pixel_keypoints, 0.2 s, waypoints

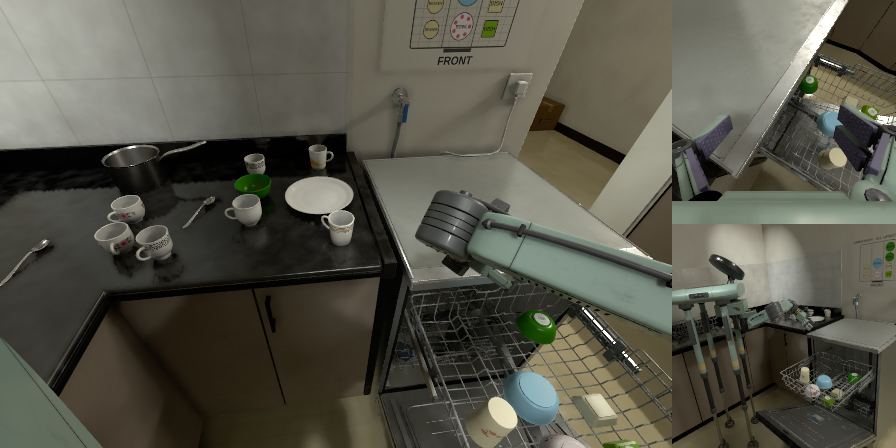R 279 70 556, 55 28 79, 60 53 -61, 120. Base. Head 32 39. Camera 1343, 0 -78 -63

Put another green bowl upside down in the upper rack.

R608513538584504532650553569 B500500500
